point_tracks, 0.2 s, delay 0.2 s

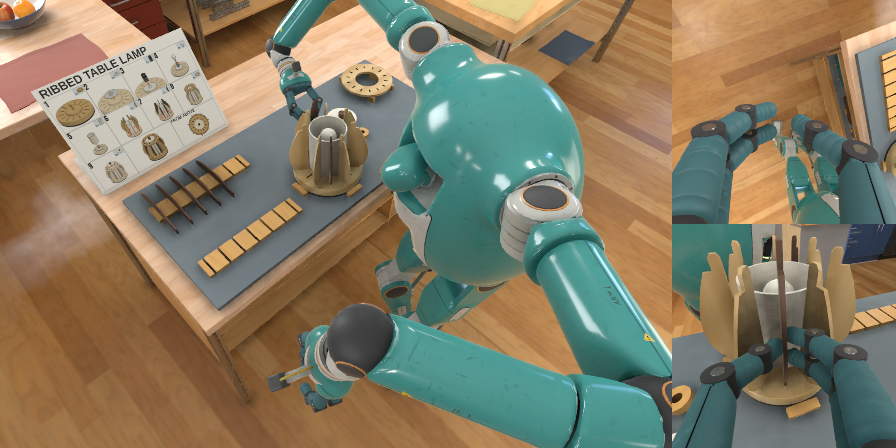R -67 -293 1204, 42 89 -20, -89 35 -31, 0, tips 0 -8 146, 12 8 147, -12 8 146. L -38 223 651, -28 45 85, -34 -87 35, 13, tips 0 16 146, 12 -15 147, -12 -14 147. Base. Camera 953, 2 -59 -81
0: (293.2, 80.2, 1.228)
1: (313.8, 115.2, 1.207)
2: (307.2, 117.2, 1.201)
3: (0.000, -0.008, 0.146)
4: (0.012, 0.008, 0.147)
5: (-0.012, 0.008, 0.146)
10: (330.8, 358.7, 0.549)
11: (305.8, 362.7, 0.656)
12: (312.8, 384.6, 0.645)
13: (0.000, 0.016, 0.146)
14: (0.012, -0.015, 0.147)
15: (-0.012, -0.014, 0.147)
base: (0.000, 0.000, 0.000)

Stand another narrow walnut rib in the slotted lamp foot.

0: (293.2, 85.2, 1.242)
1: (313.8, 119.8, 1.221)
2: (307.1, 121.9, 1.215)
3: (0.000, -0.009, 0.146)
4: (0.012, 0.010, 0.147)
5: (-0.012, 0.010, 0.147)
10: (330.6, 358.8, 0.548)
11: (305.6, 362.8, 0.656)
12: (312.7, 384.7, 0.645)
15: (-0.012, -0.014, 0.146)
